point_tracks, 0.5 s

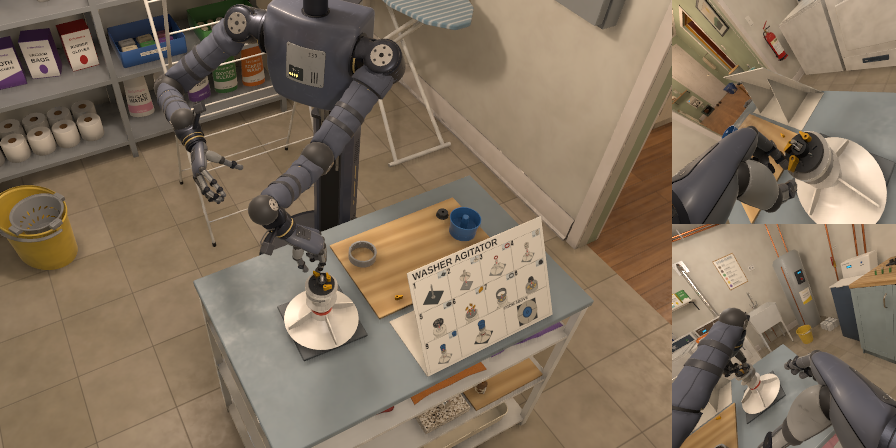R -286 -117 1689, 83 53 17, -30 70 -65, 96, tips 15 -12 123, 21 106 124, 4 106 125, -13 107 122, -28 104 102. L -63 115 1610, 3 70 72, -100 -1 6, 7, tips 15 -32 124, 16 -63 126, 6 -44 74, -10 -40 65, -22 -40 58. Base. Camera 1455, 2 -68 -73
0: (190.6, 155.5, 1.668)
1: (238.0, 166.0, 1.726)
2: (220.2, 193.9, 1.651)
3: (0.015, -0.012, 0.123)
4: (0.021, 0.106, 0.124)
5: (0.004, 0.106, 0.125)
6: (-0.013, 0.107, 0.122)
7: (-0.028, 0.104, 0.102)
10: (307.5, 235.7, 1.524)
11: (305.4, 267.3, 1.610)
12: (315.7, 267.5, 1.609)
13: (0.015, -0.032, 0.124)
14: (0.016, -0.063, 0.126)
15: (0.006, -0.044, 0.074)
16: (-0.010, -0.040, 0.065)
17: (-0.022, -0.040, 0.058)
base: (0.000, 0.000, 0.000)

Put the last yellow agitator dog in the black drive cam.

0: (190.7, 155.4, 1.668)
1: (238.1, 165.9, 1.726)
2: (220.3, 193.8, 1.651)
10: (302.3, 236.1, 1.522)
11: (300.3, 267.6, 1.609)
12: (310.5, 269.0, 1.604)
15: (0.006, -0.044, 0.073)
16: (-0.010, -0.040, 0.066)
17: (-0.021, -0.039, 0.059)
